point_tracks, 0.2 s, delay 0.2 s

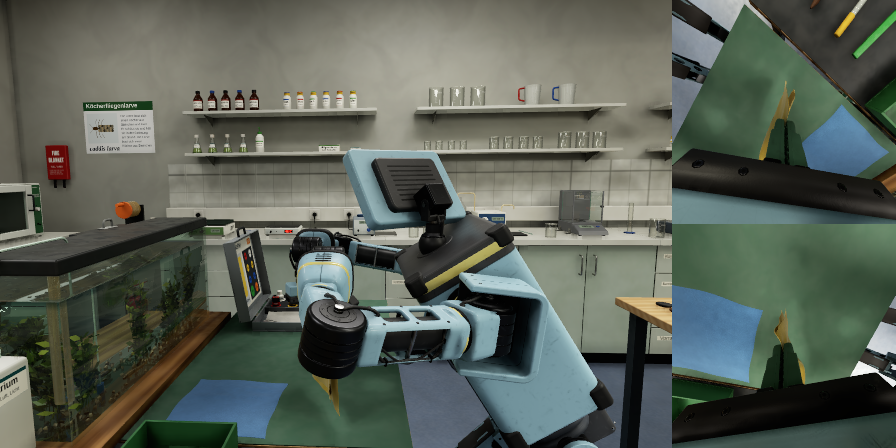R -74 274 1153, 0 99 12, 93 -5 38, 2. L -15 291 998, 1 99 12, -93 5 -37, 2. Base. Camera 579, -1 -99 -12
0: (306.9, 281.6, 1.138)
1: (303.5, 326.0, 1.149)
2: (311.3, 324.9, 1.157)
10: (328.0, 298.5, 0.983)
11: (324.0, 349.6, 0.994)
12: (332.9, 348.1, 1.002)
base: (0.000, 0.000, 0.000)

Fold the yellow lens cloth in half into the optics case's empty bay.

0: (287.1, 278.1, 1.143)
1: (283.2, 322.7, 1.151)
2: (291.2, 320.7, 1.166)
10: (323.4, 291.8, 1.008)
11: (319.6, 342.3, 1.015)
12: (328.2, 339.7, 1.030)
